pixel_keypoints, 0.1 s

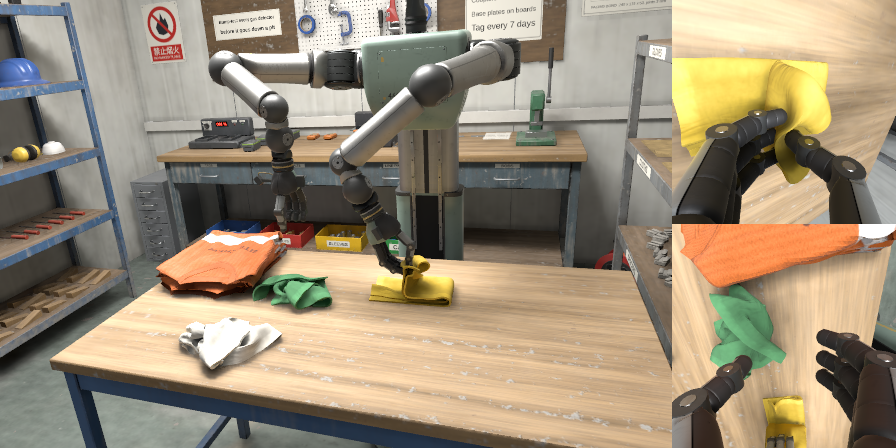R -130 -9 1458, 8 94 33, 33 -34 88, 65, tips 0 -42 145, 23 40 146, 0 40 146, -23 40 146. L 180 106 1351, 53 84 12, 78 -43 -45, 5, tips 0 10 144, 23 -6 145, 0 -13 147, -23 -7 145. Base. Camera 1449, -8 -94 -33

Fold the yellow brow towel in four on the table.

R448432500448500503458487497t500501500i500500500m500500500r500500500 L543502500570557501565561498t500493497i500501500m500508497r500502499 B500500500
